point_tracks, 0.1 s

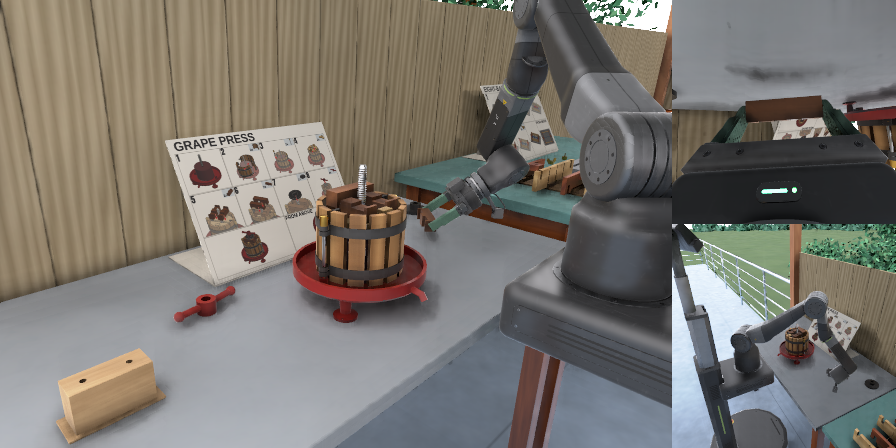R 233 -15 1210, -82 55 17, 3 34 -94, 97. Base. Camera 440, 2 -94 -34
0: (470.6, 190.0, 1.189)
1: (424.0, 209.5, 1.265)
2: (434.0, 225.1, 1.155)
base: (0.000, 0.000, 0.000)

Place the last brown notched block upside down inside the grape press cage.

0: (470.5, 186.8, 1.182)
1: (424.4, 207.6, 1.254)
2: (433.3, 221.7, 1.153)
